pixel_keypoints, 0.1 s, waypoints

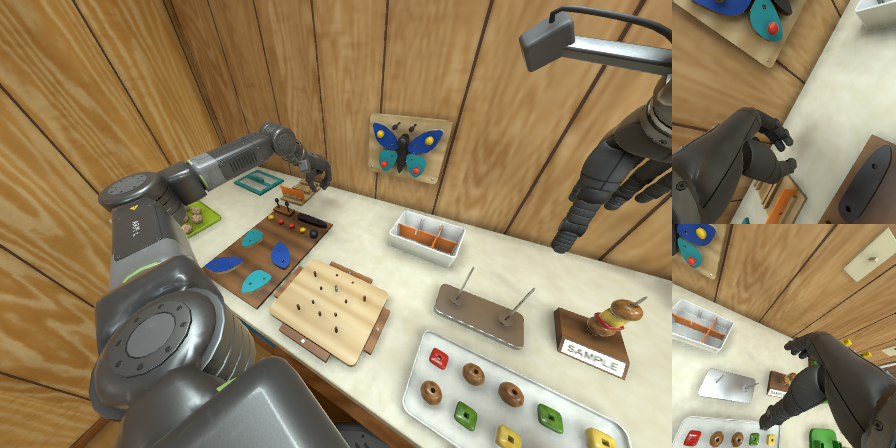R 284 -9 266, 6 75 65, 73 -48 49, 96, tips 15 -12 123, 21 106 124, 4 106 125, -13 107 122, -28 104 102. L -57 -123 737, -3 62 78, -83 42 -37, 17, tips 15 -31 125, 24 -63 125, 6 -62 126, -10 -40 66, -21 -39 59. Base. Head 47 38. Camera 477, -6 -75 -66

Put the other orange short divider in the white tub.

R826321501725525502745456501 L462389554460439543467434543t499500500i500500500m500501500r500500500l501501500 B500500500 E499500
